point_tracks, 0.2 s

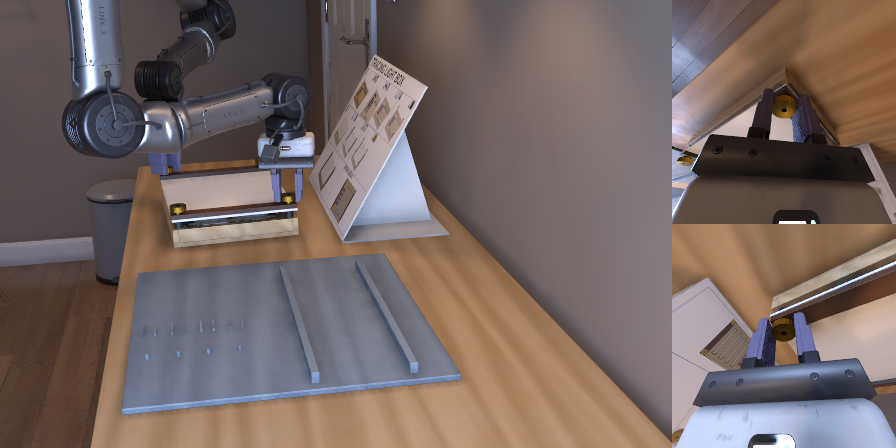R -84 -55 1601, 3 95 30, -100 2 3, 26. L -340 -115 1810, 2 95 31, 55 -27 79, 27. Base. Camera 521, -3 -95 -31
0: (284.6, 124.8, 1.565)
1: (300.6, 191.6, 1.600)
2: (274.5, 192.1, 1.602)
10: (159.8, 105.6, 1.773)
11: (172.9, 162.6, 1.828)
12: (156.6, 167.8, 1.792)
base: (0.000, 0.000, 0.000)

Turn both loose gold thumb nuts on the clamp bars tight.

0: (284.5, 124.2, 1.564)
1: (292.6, 191.7, 1.597)
2: (282.9, 190.5, 1.606)
10: (160.0, 105.1, 1.772)
11: (169.7, 163.9, 1.814)
12: (160.4, 165.5, 1.804)
